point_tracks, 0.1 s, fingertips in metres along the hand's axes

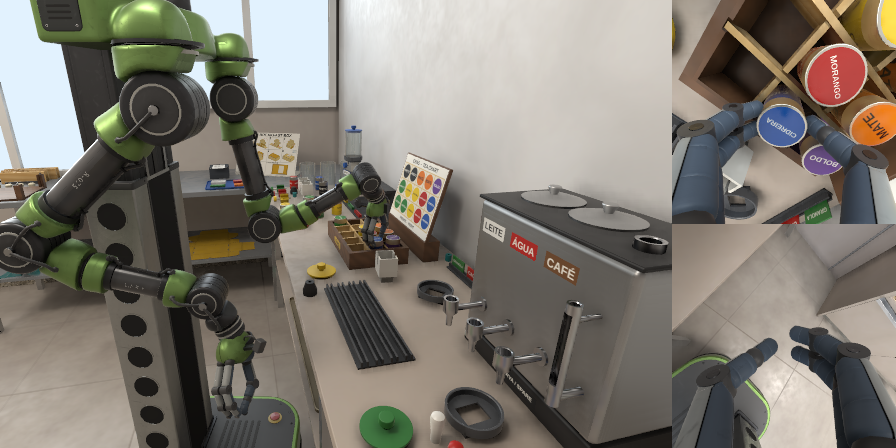R -198 373 791, 12 94 -31, -51 -21 -83, 12, tips 0 -15 146, 12 14 147, -12 14 147. L 135 52 1323, -2 94 33, 63 -25 74, 41, tips 0 28 145, 12 -29 146, -12 -30 147. Base. Camera 1358, 0 -94 -34
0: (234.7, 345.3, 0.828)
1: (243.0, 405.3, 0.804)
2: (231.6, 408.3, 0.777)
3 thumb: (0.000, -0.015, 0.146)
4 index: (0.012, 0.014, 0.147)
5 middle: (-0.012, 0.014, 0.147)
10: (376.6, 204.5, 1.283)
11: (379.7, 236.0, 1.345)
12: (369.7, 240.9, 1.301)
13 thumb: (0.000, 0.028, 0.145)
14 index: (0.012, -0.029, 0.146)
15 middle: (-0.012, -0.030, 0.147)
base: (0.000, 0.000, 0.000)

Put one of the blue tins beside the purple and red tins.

0: (234.8, 345.2, 0.828)
1: (243.0, 405.3, 0.804)
2: (231.6, 408.2, 0.778)
3 thumb: (0.000, -0.015, 0.145)
4 index: (0.012, 0.013, 0.147)
10: (376.7, 204.8, 1.284)
11: (379.9, 236.3, 1.347)
12: (369.5, 241.4, 1.300)
13 thumb: (0.000, 0.030, 0.145)
14 index: (0.012, -0.031, 0.146)
15 middle: (-0.012, -0.032, 0.147)
